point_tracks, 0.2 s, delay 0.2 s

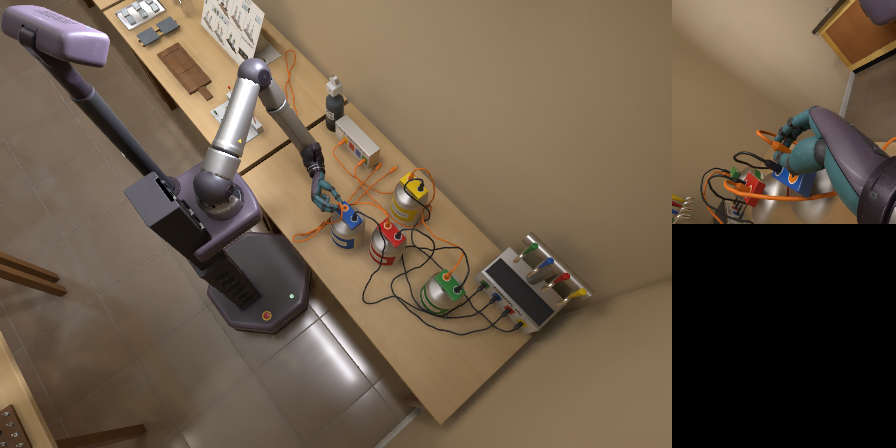R 5 -69 1402, 80 57 -19, -60 74 -30, 10, tips 15 36 125, 24 61 126, 7 61 125, -10 43 56, -22 41 51. Base. Camera 2332, -1 -37 -93
0: (308.8, 183.4, 1.425)
1: (339.1, 199.7, 1.406)
2: (333.9, 206.0, 1.397)
3: (0.015, 0.036, 0.125)
4: (0.024, 0.061, 0.126)
5: (0.007, 0.061, 0.125)
6: (-0.010, 0.043, 0.056)
7: (-0.022, 0.041, 0.051)
base: (0.000, 0.000, 0.000)

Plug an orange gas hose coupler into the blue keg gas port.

0: (314.7, 181.9, 1.429)
1: (344.5, 198.5, 1.407)
2: (341.1, 202.8, 1.401)
3: (0.018, 0.066, 0.111)
4: (0.021, 0.045, 0.119)
5: (0.005, 0.046, 0.118)
6: (-0.010, 0.042, 0.056)
7: (-0.021, 0.041, 0.052)
